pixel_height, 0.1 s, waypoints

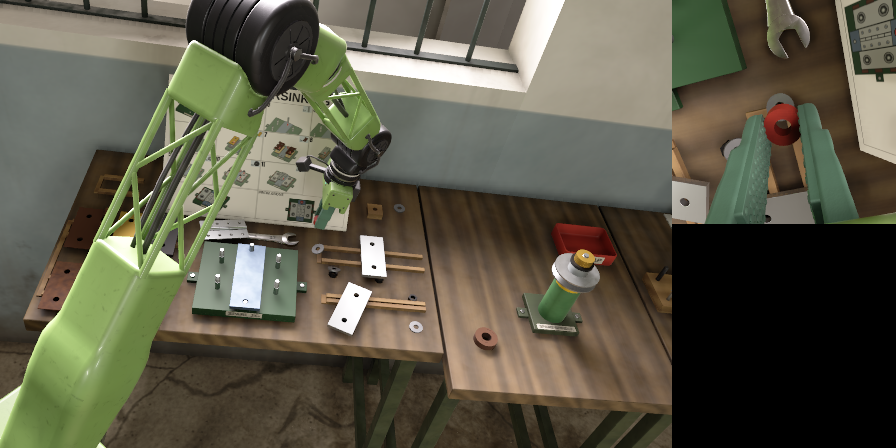R 106 926 986, -20 98 0, -1 0 100, 21. Base. Camera 1003, 11 68 73, 99 -15 0

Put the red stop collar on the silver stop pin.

R283227078500501501489 B500500500
